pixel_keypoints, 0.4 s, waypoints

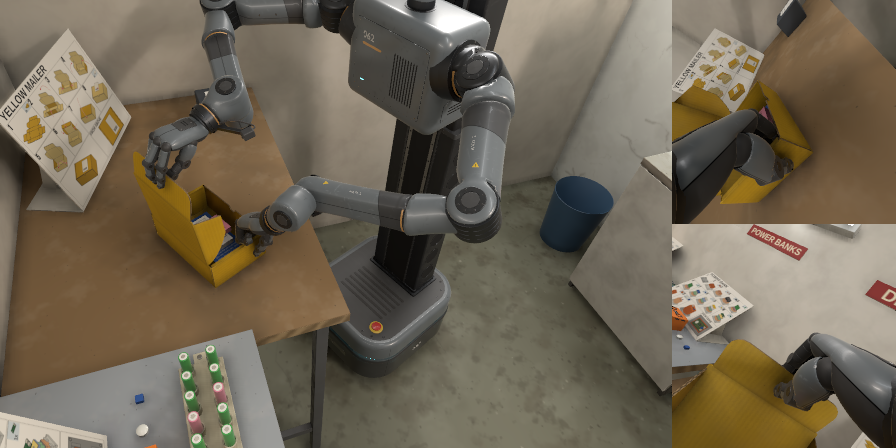R -348 -88 1005, -43 85 30, -54 2 -84, 0, tips 17 38 123, 24 52 125, 6 53 124, -13 42 57. L -191 60 1181, -20 78 60, 72 53 -45, 3, tips 17 -41 122, 25 -61 124, 6 -61 123, -14 -44 59. Base. Camera 1743, 5 -69 -72

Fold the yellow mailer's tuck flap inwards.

R363357538334433507327428506t504529486i499483493m500490494r500501499 L425481503422543505418537502t506473487i499513495m500511495r500501498 B500500500
